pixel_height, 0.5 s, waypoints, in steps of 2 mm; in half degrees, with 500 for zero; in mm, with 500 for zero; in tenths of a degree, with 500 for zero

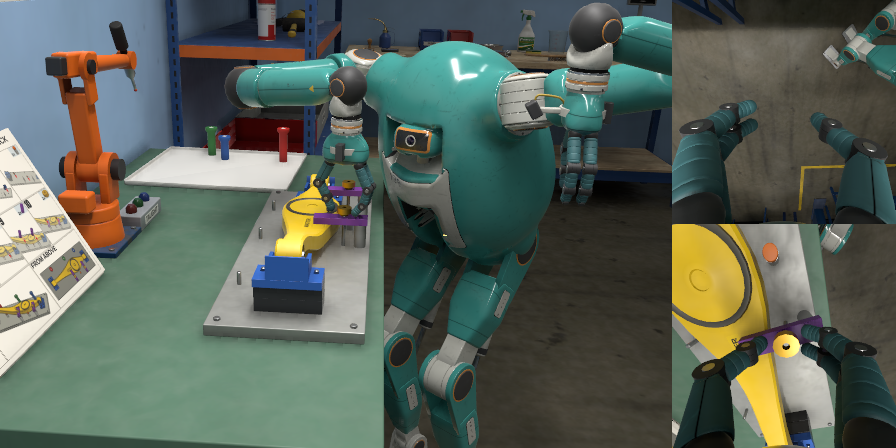R 27 427 1277, 0 100 1, 95 0 -30, 37, tips 0 -27 146, 12 27 147, -12 27 147. L 369 297 1008, -1 100 1, 14 -1 99, 59, tips 0 39 145, 12 -38 147, -12 -38 147. Base. Camera 1330, 1 34 94, 100 -3 0

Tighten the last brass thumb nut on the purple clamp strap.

R342205452500373499501t500500500i500501500m500500500 L569185517500500500501t500501500i500499500m500500500 B500500500
